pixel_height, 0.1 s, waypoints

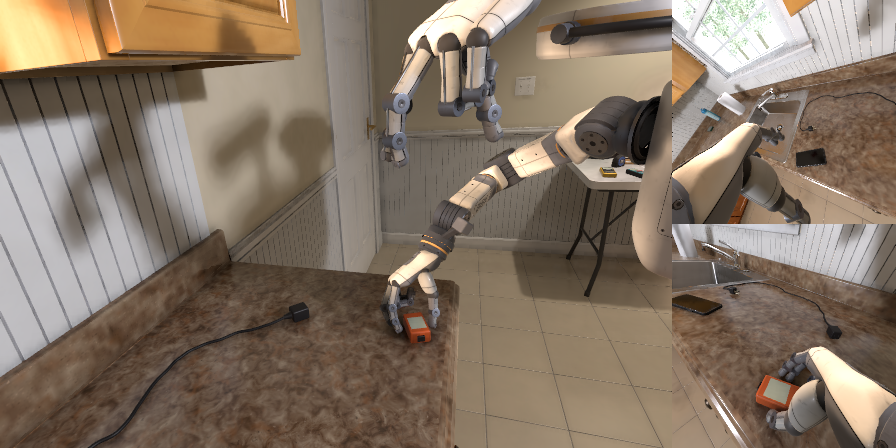R 114 456 597, 3 88 -47, -100 -1 -9, 50, tips 15 15 125, 23 81 126, 6 79 126, -10 40 66, -22 39 60. L 98 66 351, 0 100 0, 89 0 46, 96, tips 15 12 123, 23 -106 124, 6 -106 125, -10 -40 66, -21 -39 60. Camera 478, -3 37 93, 100 8 0

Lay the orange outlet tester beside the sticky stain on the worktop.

R414321022500501500491t500504500i500496500m500494500r500500500l500500500 L446138412t500500500i499500500m500500500r500500500l500500500
